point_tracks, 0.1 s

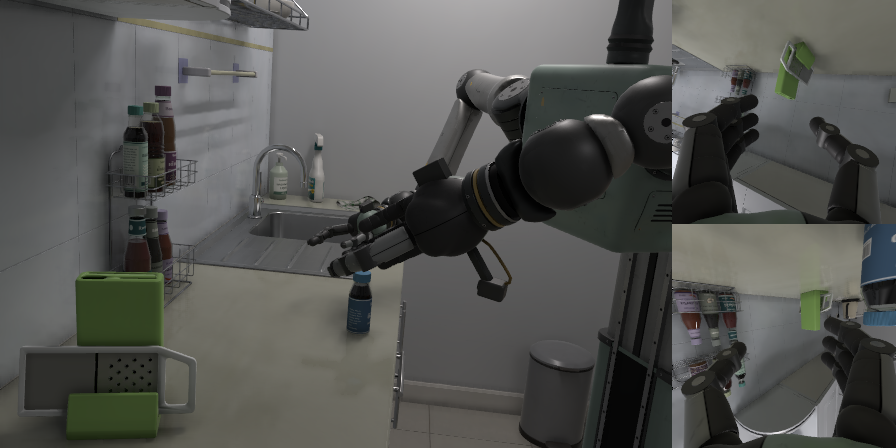R -10 49 1381, -72 38 -57, 67 22 -71, 90, tips 0 -55 145, 23 53 147, 0 53 147, -23 53 147. L 29 31 690, -72 35 61, -53 29 -80, 60, tips 0 40 145, 23 -37 146, 0 -38 147, -23 -38 146. Base. Camera 502, 6 -97 -22
0: (369.3, 224.5, 1.450)
1: (313.8, 239.9, 1.419)
2: (348.1, 252.3, 1.342)
3: (0.000, -0.055, 0.145)
4: (0.023, 0.053, 0.147)
5: (0.000, 0.053, 0.147)
6: (-0.023, 0.053, 0.147)
10: (455.0, 211.7, 0.617)
11: (342.7, 264.6, 0.658)
12: (380.0, 240.4, 0.722)
13: (0.000, 0.040, 0.145)
14: (0.023, -0.037, 0.146)
15: (0.000, -0.038, 0.147)
16: (-0.023, -0.038, 0.146)
base: (0.000, 0.000, 0.000)

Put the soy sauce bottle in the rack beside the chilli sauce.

0: (392.8, 231.9, 1.432)
1: (337.8, 247.8, 1.397)
2: (376.0, 260.5, 1.322)
3: (0.000, -0.054, 0.145)
10: (455.1, 211.8, 0.617)
11: (342.7, 264.7, 0.658)
12: (380.0, 240.5, 0.721)
13: (0.000, 0.039, 0.145)
14: (0.023, -0.038, 0.146)
15: (0.000, -0.039, 0.146)
